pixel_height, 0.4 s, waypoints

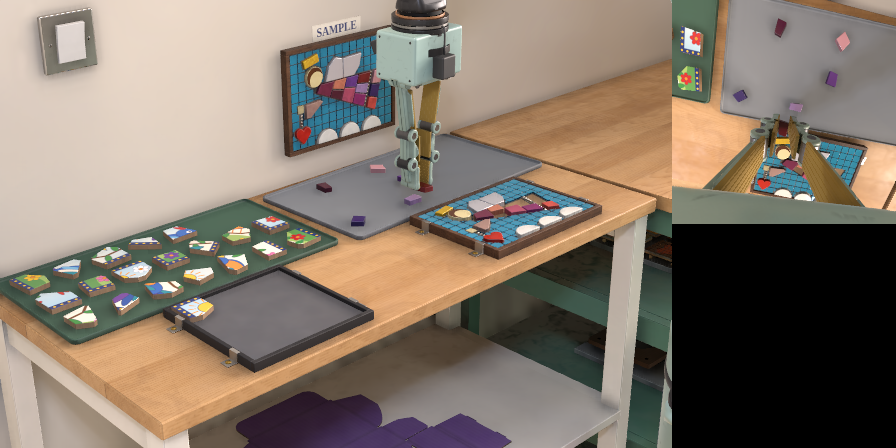R 118 650 1724, -1 100 0, 69 1 72, 19. Camera 723, -1 39 92, 100 2 0

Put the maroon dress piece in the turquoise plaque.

R458169072500576498496
